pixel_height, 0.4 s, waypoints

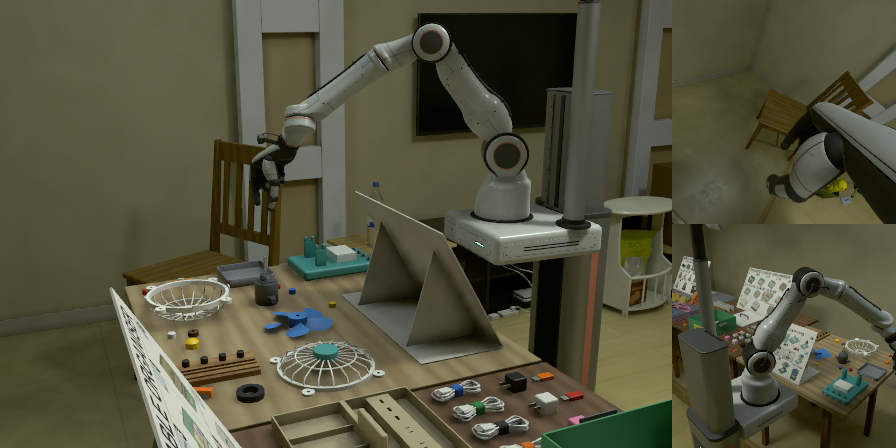R -223 475 2052, -10 99 -4, -58 -2 82, 34, tips 22 26 177, 22 101 178, 9 62 106, -14 57 94, -30 55 85. Base. Camera 631, 0 26 97, 100 1 0

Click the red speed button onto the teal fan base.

R238206162491484510483t500511499i501492499m500500499r500501499l500500499 B500500500
